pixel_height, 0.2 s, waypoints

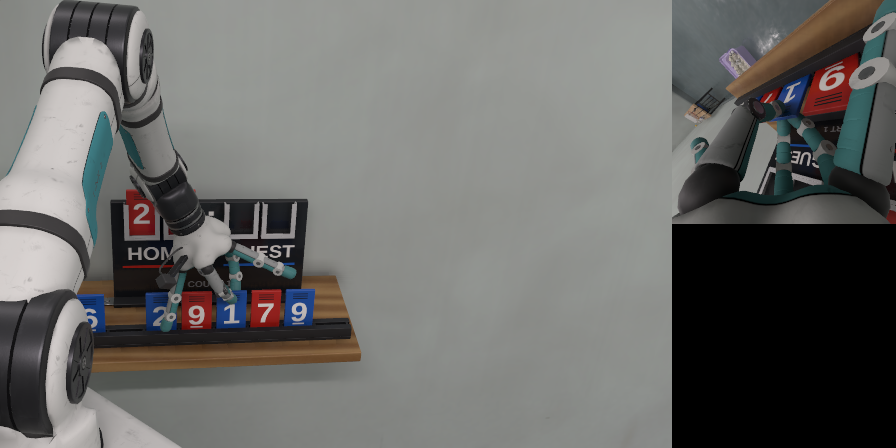R -108 798 1212, 44 89 12, -17 -4 98, 8, tips 0 -11 147, 111 -36 131, 7 9 148, -8 10 147, -111 -36 131. Base. Camera 892, 4 47 88, 100 -9 0

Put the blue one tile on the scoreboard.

R229292092500499500492t500513493i499500500m491489493r507490494l501500500 B500500500
